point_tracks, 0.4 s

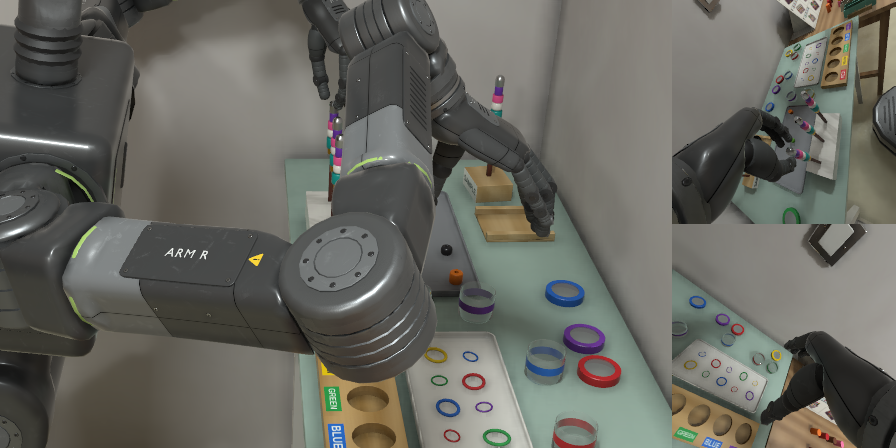R 142 -9 1123, -4 88 48, 100 0 8, 96, tips 15 -12 123, 21 106 124, 4 106 125, -13 107 122, -28 104 102. L -3 -184 1593, -4 88 48, -69 -37 62, 22, tips 15 -28 125, 24 -66 125, 7 -65 125, -10 -41 64, -22 -40 57. Base. Camera 1584, 4 -87 -48
0: (490.2, 102.7, 1.065)
1: (419.7, 213.4, 1.118)
2: (533.7, 213.9, 1.128)
3: (0.015, -0.012, 0.123)
4: (0.021, 0.106, 0.124)
5: (0.004, 0.106, 0.125)
6: (-0.013, 0.107, 0.122)
7: (-0.028, 0.104, 0.102)
10: (336.2, 12.2, 1.535)
11: (322.7, 89.3, 1.606)
12: (343.2, 98.2, 1.579)
13: (0.015, -0.028, 0.125)
14: (0.024, -0.066, 0.125)
15: (0.007, -0.065, 0.125)
16: (-0.010, -0.041, 0.064)
17: (-0.022, -0.040, 0.057)
base: (0.000, 0.000, 0.000)

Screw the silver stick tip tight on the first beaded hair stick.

0: (490.4, 102.8, 1.065)
1: (419.9, 213.5, 1.118)
2: (534.0, 213.9, 1.128)
10: (307.6, -39.0, 1.497)
11: (288.1, 39.5, 1.577)
12: (322.7, 53.5, 1.533)
13: (0.015, -0.012, 0.125)
14: (0.024, -0.082, 0.125)
15: (0.007, -0.082, 0.125)
16: (-0.010, -0.040, 0.066)
17: (-0.021, -0.039, 0.059)
